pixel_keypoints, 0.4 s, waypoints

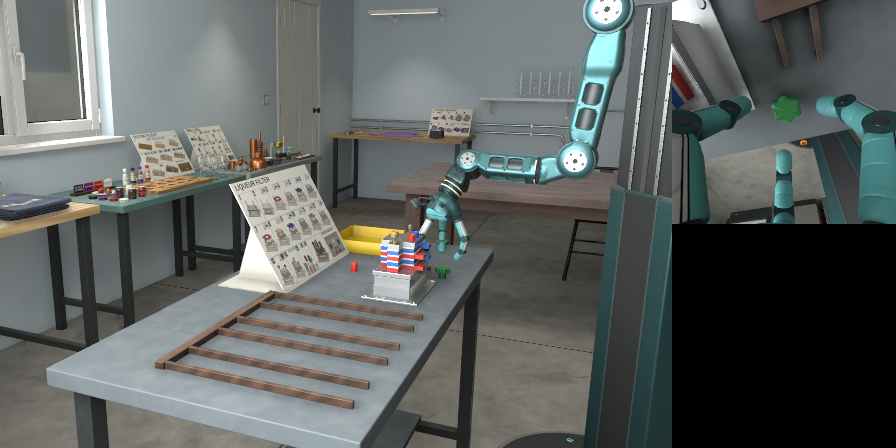R 282 74 1695, -1 98 22, 93 -7 36, 72, tips 0 -45 153, 39 22 153, -38 22 152. Base. Camera 1316, 1 -98 -22

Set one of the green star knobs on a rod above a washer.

R608490504593557505616553503t500511500i490494500m509494500 B500500500
